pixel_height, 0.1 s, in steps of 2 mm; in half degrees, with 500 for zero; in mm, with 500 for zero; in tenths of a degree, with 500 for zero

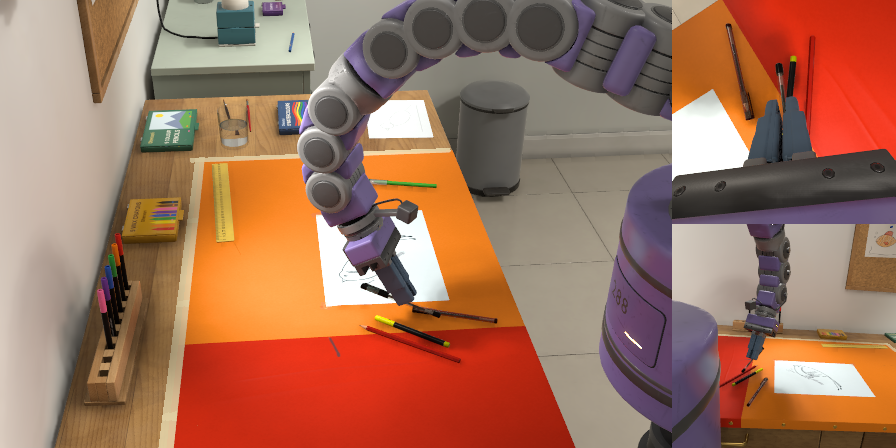R 104 828 1121, 50 84 -19, -30 -3 -95, 7. Base. Camera 1651, 0 53 85, 100 0 0

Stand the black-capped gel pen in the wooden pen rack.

R372294416503496519493 B500500500
